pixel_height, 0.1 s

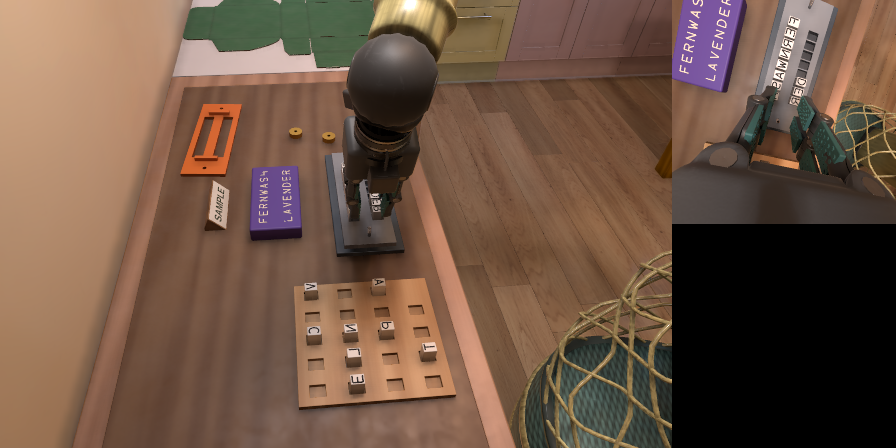R 50 469 534, -3 94 34, 100 -1 10, 30. Camera 555, 1 70 71, 100 -1 0

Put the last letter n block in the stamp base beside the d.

R363222087500500500500
